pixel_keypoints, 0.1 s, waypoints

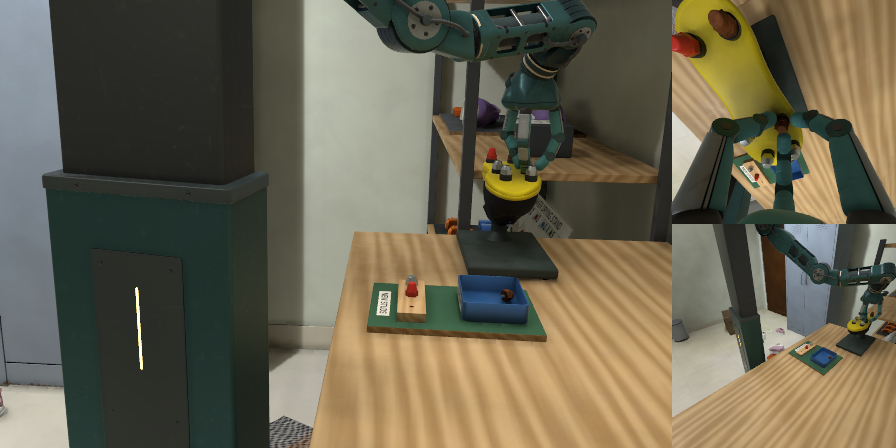R 334 -107 1226, 4 96 27, 55 21 -81, 21, tips 0 -19 153, 16 9 153, -16 10 152. Base. Camera 1207, 1 -97 -25

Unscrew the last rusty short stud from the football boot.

R692302500687403504691410496t500500500i501501500m501499500 B500500500
